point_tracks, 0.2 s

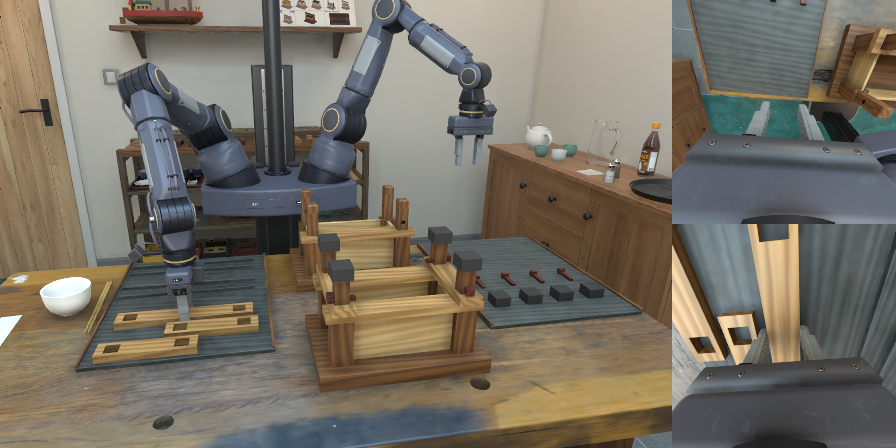R -327 194 1054, 0 94 34, -18 -33 93, 43. L 361 -174 1325, 0 94 33, -98 6 -17, 40. Base. Camera 562, 0 -94 -34
0: (179.5, 261.5, 1.014)
1: (183.9, 319.1, 1.025)
2: (187.0, 304.6, 1.083)
10: (470.2, 115.3, 1.285)
11: (455.8, 160.1, 1.320)
12: (476.3, 159.3, 1.330)
base: (0.000, 0.000, 0.000)

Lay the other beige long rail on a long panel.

0: (178.7, 253.1, 1.007)
1: (183.5, 309.9, 1.023)
2: (186.0, 298.0, 1.072)
10: (470.1, 115.3, 1.285)
11: (455.8, 160.1, 1.320)
12: (476.2, 159.3, 1.330)
